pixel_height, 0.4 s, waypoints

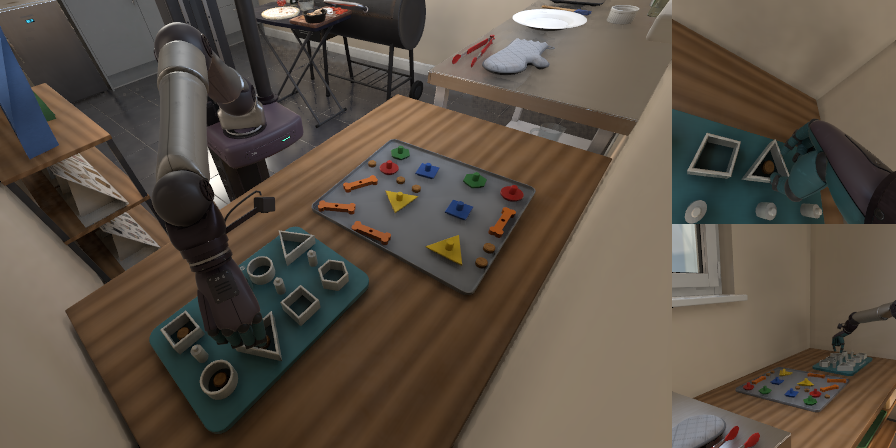R -165 492 244, 0 100 0, 47 0 -88, 18, tips 15 24 124, 15 70 125, 7 44 74, -10 40 66, -21 39 60. Base. Camera 564, -5 72 69, 100 7 0

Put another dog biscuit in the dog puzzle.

R285286104500500500499t500501500i500500500m500499500r500500499l500500499 B500500500
